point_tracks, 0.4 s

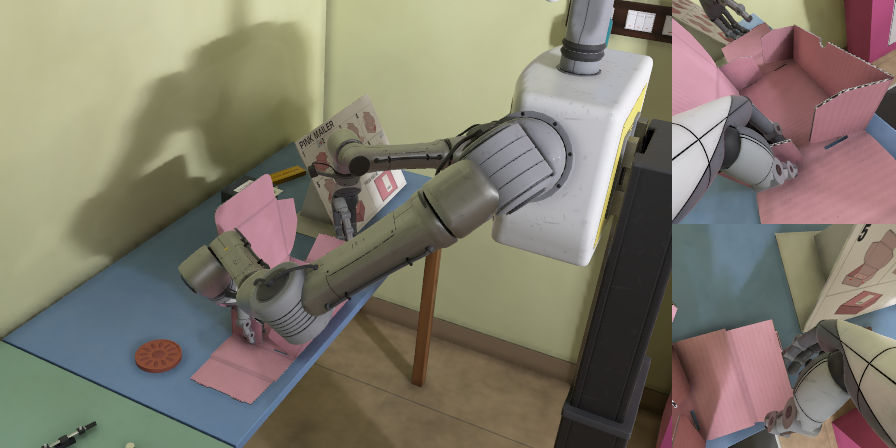R 26 37 1843, 15 98 -10, -11 12 99, 58, tips 13 14 134, 25 88 135, 7 88 135, -11 88 131. L -177 242 1616, 8 92 39, -48 38 -79, 0, tips 17 -42 134, 26 -56 135, 7 -55 133, -12 -55 130. Base. Camera 1051, 3 -86 -51
0: (338.1, 190.4, 1.855)
1: (347.5, 236.6, 1.805)
2: (343.6, 239.6, 1.882)
3: (0.013, 0.014, 0.134)
4: (0.025, 0.088, 0.135)
5: (0.007, 0.088, 0.135)
6: (-0.011, 0.088, 0.131)
10: (246.0, 285.7, 1.569)
11: (250.1, 337.3, 1.608)
12: (255.4, 332.7, 1.624)
13: (0.017, -0.042, 0.134)
14: (0.026, -0.056, 0.135)
15: (0.007, -0.055, 0.133)
16: (-0.012, -0.055, 0.130)
base: (0.000, 0.000, 0.000)

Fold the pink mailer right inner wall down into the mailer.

0: (334.0, 184.0, 1.831)
1: (343.7, 230.1, 1.779)
2: (340.2, 234.1, 1.854)
3: (0.012, 0.014, 0.134)
4: (0.024, 0.085, 0.135)
5: (0.007, 0.087, 0.135)
10: (245.1, 289.9, 1.576)
11: (250.5, 341.7, 1.612)
12: (255.8, 337.2, 1.628)
13: (0.019, -0.063, 0.126)
14: (0.023, -0.046, 0.131)
15: (0.006, -0.052, 0.133)
16: (-0.011, -0.055, 0.130)
